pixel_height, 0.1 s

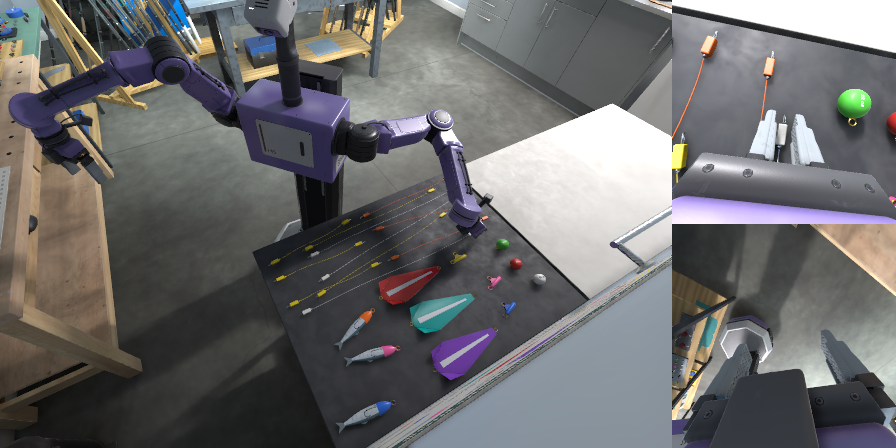R -730 661 664, 0 100 0, -93 0 36, 94. L 503 912 644, 52 81 26, 45 0 -89, 23. Base. Camera 934, 0 81 59, 100 -1 0

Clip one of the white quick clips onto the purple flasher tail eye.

R086173273 L474230014 B500500500
